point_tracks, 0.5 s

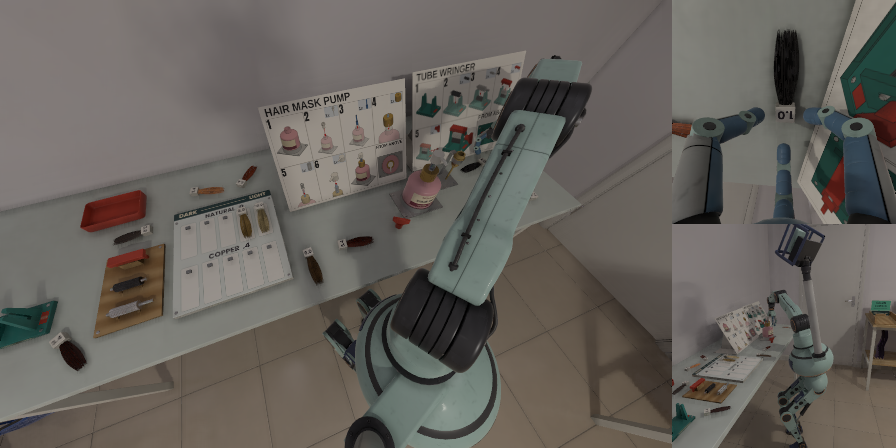R 545 -247 797, 0 52 85, 4 -85 52, 51, tips 0 -34 147, 29 17 146, -29 17 147. Base. Camera 598, 0 -52 -86
0: (510.8, 123.0, 0.695)
1: (491.5, 160.5, 0.778)
2: (485.1, 146.7, 0.816)
3: (0.000, -0.034, 0.147)
4: (0.029, 0.017, 0.146)
5: (-0.029, 0.017, 0.147)
base: (0.000, 0.000, 0.000)

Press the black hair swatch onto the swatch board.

0: (505.5, 129.3, 0.715)
1: (487.2, 165.2, 0.799)
2: (481.3, 151.5, 0.836)
3: (0.000, -0.033, 0.147)
